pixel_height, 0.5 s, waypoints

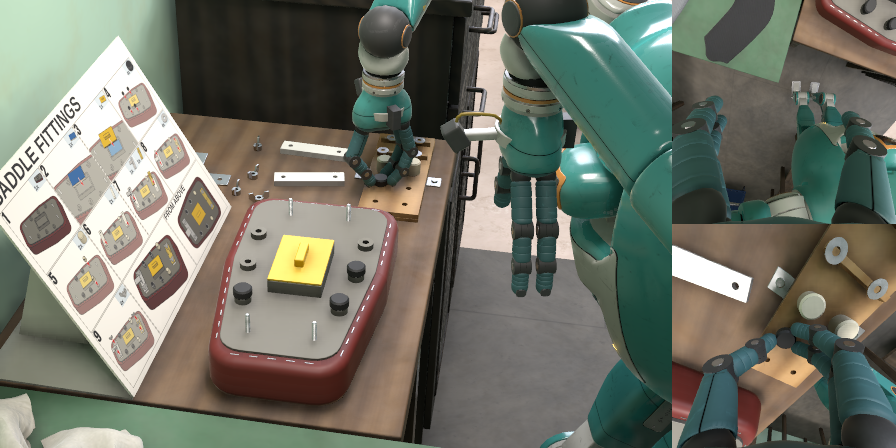R 76 880 1442, 0 100 1, 90 0 43, 15, tips 0 -16 144, 12 15 146, -12 15 146. L 185 622 908, 0 100 0, -6 0 100, 126, tips 0 75 145, 12 -74 147, -12 -74 147. Base. Camera 912, 1 56 83, 100 -1 0

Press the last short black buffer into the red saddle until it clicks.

R360157092500500500485t500510497i500491497m500493497 L516233291500500500500 B499500500
